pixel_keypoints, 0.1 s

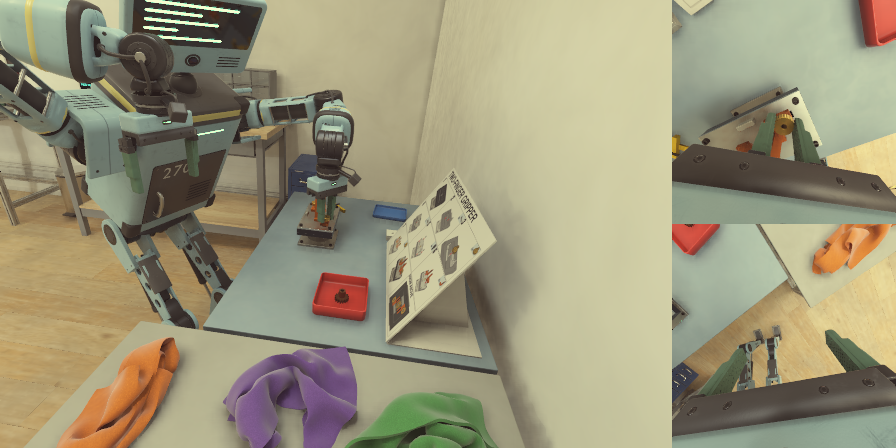R -321 -89 662, -6 89 44, -50 36 -79, 110. L -30 -21 997, -7 89 44, -72 26 -64, 24. Base. Camera 531, 7 -89 -45

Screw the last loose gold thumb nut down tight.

R321332500 L491428500483488510494487490
